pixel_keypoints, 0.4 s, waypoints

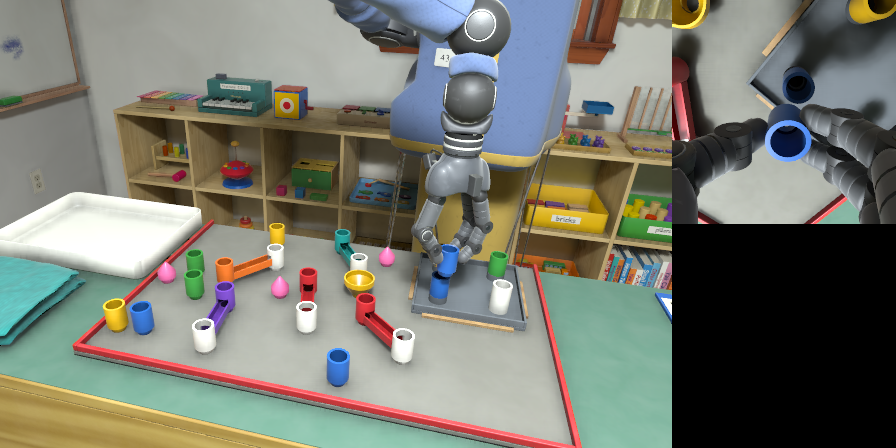R 193 47 838, -2 90 43, 91 -16 38, 22, tips 0 -22 176, 15 21 178, -15 22 177. Base. Camera 548, 3 -90 -44

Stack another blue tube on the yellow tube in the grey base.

R618395614605485613616482605t500524489i500480492m500481493 B500500500
